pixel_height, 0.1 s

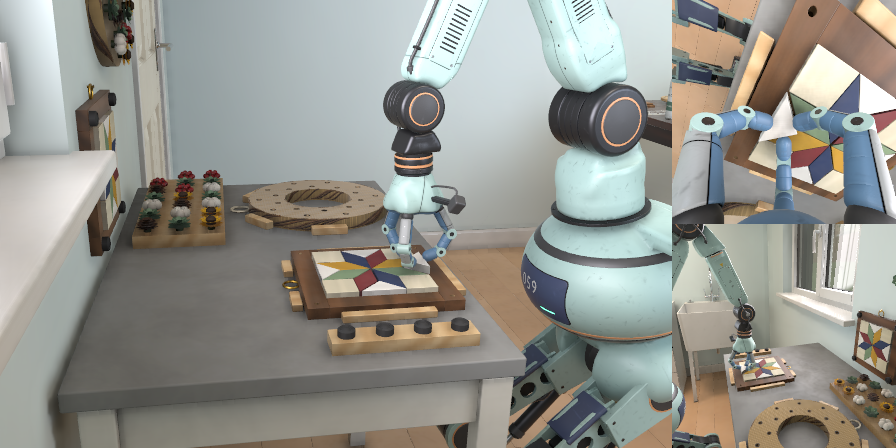R 132 409 1036, 5 100 -1, -99 5 -16, 24, tips 0 -22 132, 17 9 133, -16 9 133. Base. Camera 443, 0 32 95, 100 -1 0

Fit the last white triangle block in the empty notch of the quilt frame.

R412263030500500500485t500503499i498498499m503497498 B500500500
